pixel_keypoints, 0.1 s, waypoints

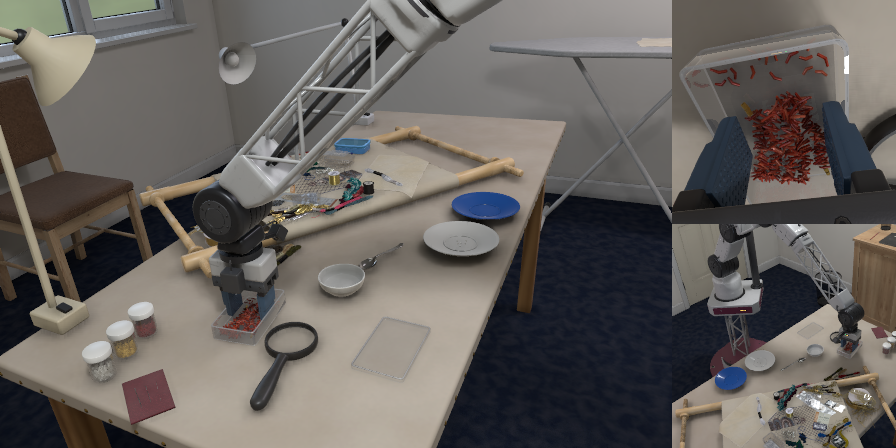R -144 139 907, 7 89 44, 94 9 -32, 51. Camera 540, -7 -89 -44

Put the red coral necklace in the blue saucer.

R406530509398618509435625509
